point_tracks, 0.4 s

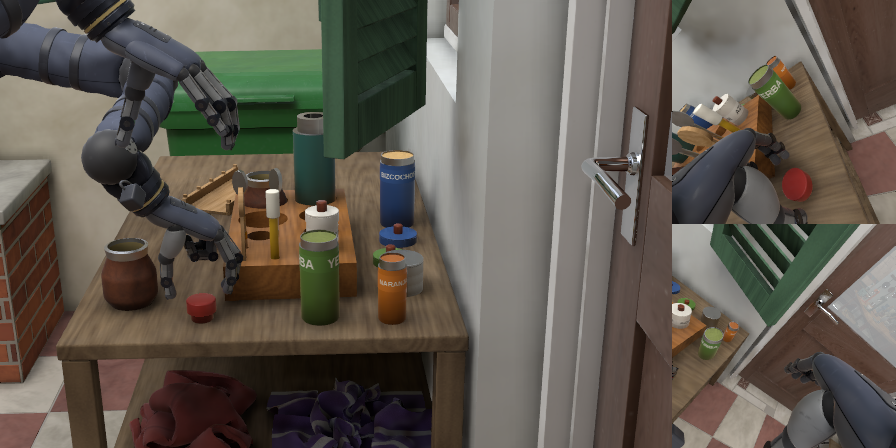R -180 -98 1049, 1 94 35, 100 -2 2, 96, tips 15 -12 123, 21 106 124, 4 106 125, -13 107 122, -28 104 102. L -192 88 1321, 1 94 35, -96 11 -26, 64, tips 15 -7 125, 24 -85 125, 6 -85 125, -10 -40 66, -21 -39 60. Base. Camera 1321, -1 -94 -35
0: (166.3, 26.9, 1.007)
1: (122.6, 136.1, 1.048)
2: (226.4, 134.1, 1.050)
3: (0.015, -0.012, 0.123)
4: (0.021, 0.106, 0.124)
5: (0.004, 0.106, 0.125)
6: (-0.013, 0.107, 0.122)
7: (-0.028, 0.104, 0.102)
10: (193.1, 204.7, 1.279)
11: (168.8, 288.8, 1.310)
12: (227.9, 281.3, 1.331)
13: (0.015, -0.007, 0.125)
14: (0.024, -0.085, 0.125)
15: (0.006, -0.085, 0.125)
16: (-0.010, -0.040, 0.066)
17: (-0.021, -0.039, 0.060)
base: (0.000, 0.000, 0.000)

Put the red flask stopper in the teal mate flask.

0: (166.3, 26.9, 1.007)
1: (122.8, 136.2, 1.048)
2: (226.6, 134.0, 1.050)
10: (194.1, 217.6, 1.285)
11: (174.2, 300.4, 1.317)
12: (224.6, 293.9, 1.336)
13: (0.015, -0.011, 0.125)
14: (0.024, -0.077, 0.125)
15: (0.006, -0.078, 0.125)
